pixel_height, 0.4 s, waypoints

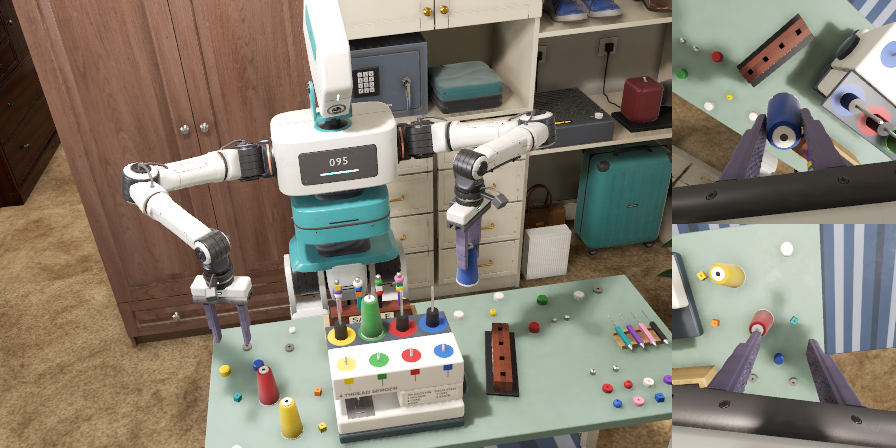R -339 1039 1168, 0 100 -1, -99 0 16, 61. L 239 954 1300, 0 100 0, -63 1 -78, 44. Base. Camera 1270, -5 54 84, 100 9 0

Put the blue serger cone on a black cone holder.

R232336232500500500500 L436247404499500500492
